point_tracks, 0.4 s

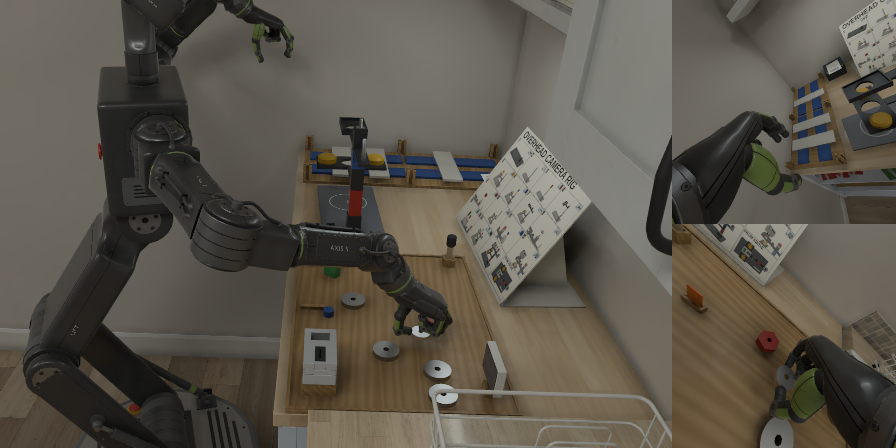R 162 216 1255, -5 89 45, 99 0 11, 18, tips 18 23 106, 17 69 108, 6 44 67, -10 40 60, -21 40 54. L -168 -459 1776, 10 85 52, -93 27 -26, 60, tips 15 -10 124, 24 -84 126, 6 -85 126, -10 -40 66, -21 -39 59. Base. Camera 1667, 5 -89 -46
0: (426.4, 282.5, 1.200)
1: (409.6, 335.8, 1.253)
2: (429.1, 335.4, 1.257)
3: (0.018, 0.023, 0.106)
4: (0.017, 0.069, 0.108)
5: (0.006, 0.044, 0.067)
6: (-0.010, 0.040, 0.060)
7: (-0.021, 0.040, 0.054)
10: (265.9, 8.8, 1.713)
11: (258.9, 56.9, 1.765)
12: (286.9, 50.9, 1.786)
13: (0.015, -0.010, 0.124)
14: (0.024, -0.084, 0.126)
15: (0.006, -0.085, 0.126)
16: (-0.010, -0.040, 0.066)
17: (-0.021, -0.039, 0.059)
base: (0.000, 0.000, 0.000)

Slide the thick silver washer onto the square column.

0: (427.7, 273.7, 1.191)
1: (414.5, 327.6, 1.245)
2: (426.4, 327.4, 1.247)
3: (0.017, 0.028, 0.105)
4: (0.018, 0.062, 0.106)
5: (0.006, 0.044, 0.063)
6: (-0.010, 0.041, 0.058)
7: (-0.021, 0.040, 0.052)
10: (265.9, 8.8, 1.714)
11: (259.0, 56.9, 1.765)
12: (286.8, 50.9, 1.786)
14: (0.024, -0.085, 0.126)
